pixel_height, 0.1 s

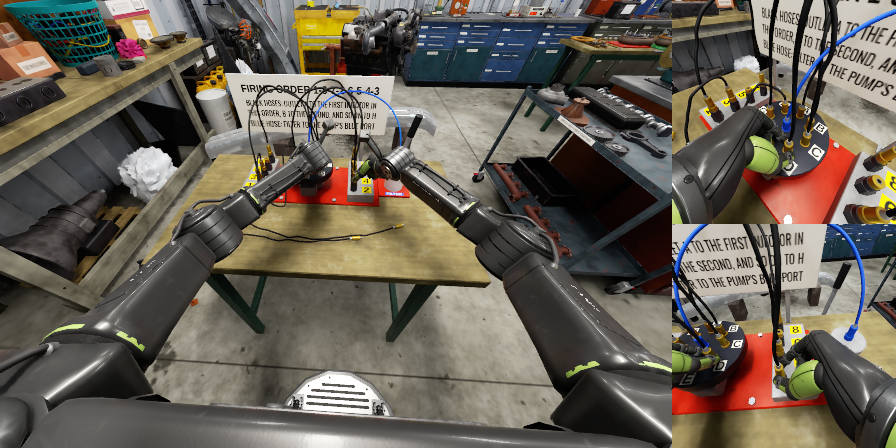R 66 465 604, -58 79 22, 40 4 92, 3, tips 15 35 124, 17 61 126, 7 45 63, -10 43 56, -22 42 51. L -68 464 652, 35 79 50, 83 -2 -55, 3, tips 15 -35 124, 16 -61 126, 7 -45 63, -10 -43 56, -22 -42 51. Base. Head 3 49. Camera 571, 0 76 65, 100 0 0

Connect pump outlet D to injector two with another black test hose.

R355176107500500500508t501493500i499505499m500499504r500498502l500500502 L315167108500500500510t501508500i500494499m500500502r500501501l500501501 B500500500 E499500
